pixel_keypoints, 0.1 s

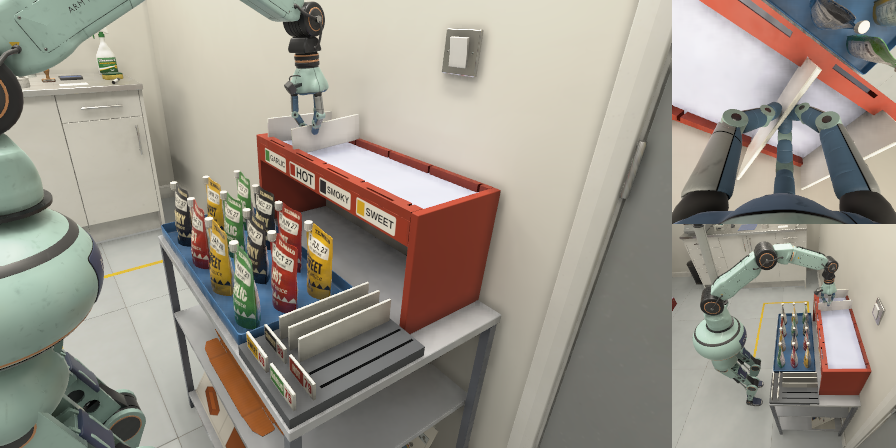R -61 -246 1086, 5 89 45, -58 -34 74, 0, tips 0 -11 146, 5 4 145, -5 4 146. Base. Camera 571, 2 -90 -44

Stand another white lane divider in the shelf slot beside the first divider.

R473285502478358505475357500t500498500i501501500m499501500 B500500500
